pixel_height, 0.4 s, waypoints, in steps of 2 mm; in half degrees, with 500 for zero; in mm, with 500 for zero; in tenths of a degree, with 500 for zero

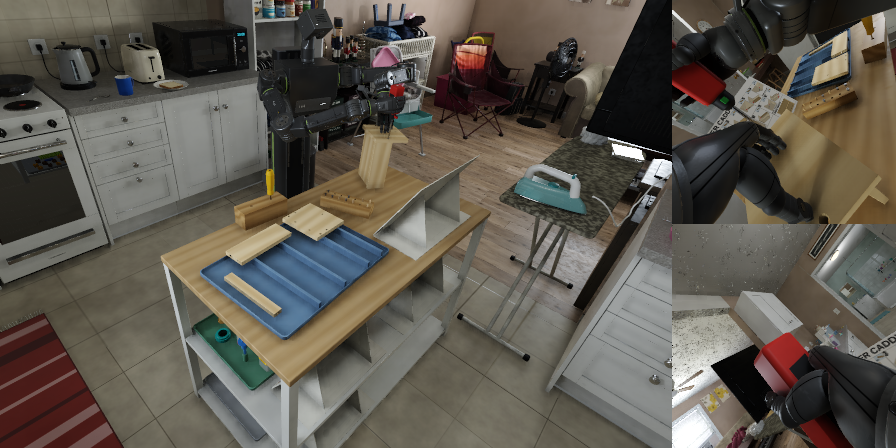R 293 439 1548, 70 -9 71, 68 -23 -70, 0, tips 22 30 101, 15 49 97, 5 36 89, -9 38 96, -24 49 92. L 241 600 1627, 1 100 -3, -11 3 99, 70, tips 13 2 104, 18 -80 106, 3 -81 105, -11 -81 102, -24 -82 89. Base. Camera 1646, 4 57 82, 100 -7 0

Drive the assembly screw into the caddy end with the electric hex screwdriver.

R397096603500499495499t495523491i502484493m503493492r500493496l503495498 L378127521500500500499t499500501i500500499m500500500r500499500l500500500 B500500500
